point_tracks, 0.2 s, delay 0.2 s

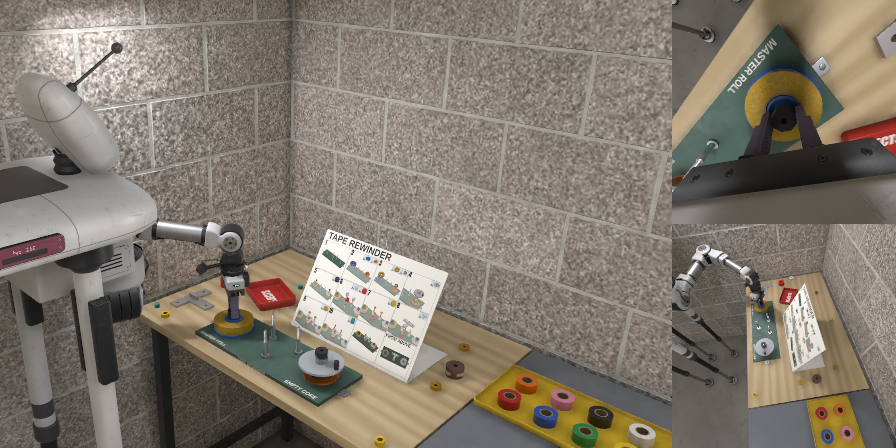R -290 246 1894, -3 93 36, -31 -36 88, 33. Base. Camera 996, 3 -93 -36
0: (231.5, 271.5, 1.850)
1: (234.1, 314.3, 1.871)
2: (230.9, 305.5, 1.917)
base: (0.000, 0.000, 0.000)

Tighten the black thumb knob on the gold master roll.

0: (231.5, 271.5, 1.850)
1: (234.6, 315.5, 1.864)
2: (230.5, 304.3, 1.924)
